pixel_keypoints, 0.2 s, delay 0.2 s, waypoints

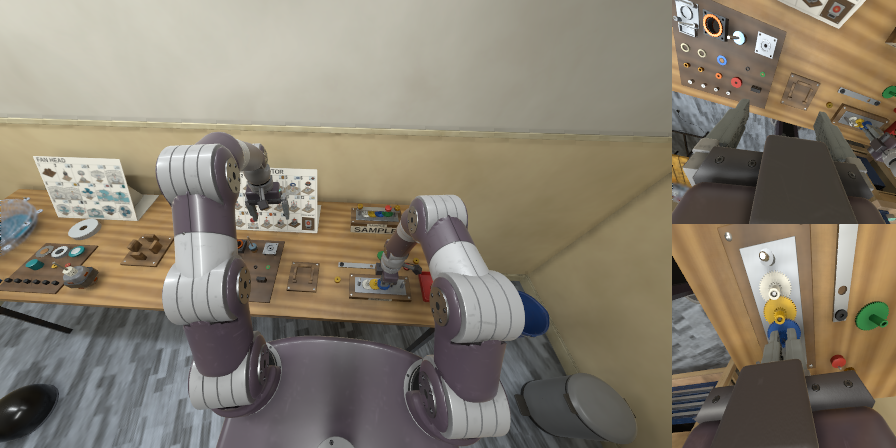R 185 220 856, 0 64 77, 5 -77 64, 11. L -216 -29 750, 0 65 76, 100 -7 6, 94. Base. Camera 861, 0 -64 -77

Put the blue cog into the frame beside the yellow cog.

R553561500547593494547576506 L426445500 B501500501
